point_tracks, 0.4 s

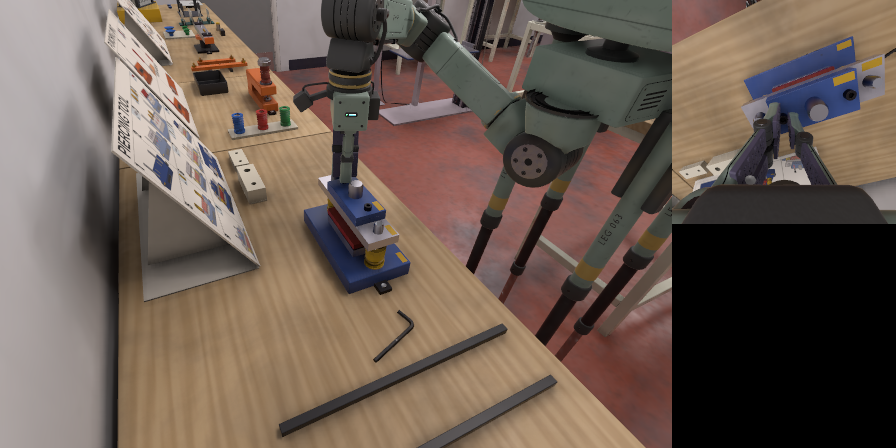R 17 -95 636, -3 77 64, 7 64 -77, 9. Base. Camera 477, 3 -77 -64
0: (347.6, 103.1, 0.560)
1: (343.6, 165.5, 0.647)
2: (345.0, 174.0, 0.625)
base: (0.000, 0.000, 0.000)

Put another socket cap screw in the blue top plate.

0: (347.0, 103.4, 0.562)
1: (349.7, 167.1, 0.646)
2: (337.9, 172.5, 0.630)
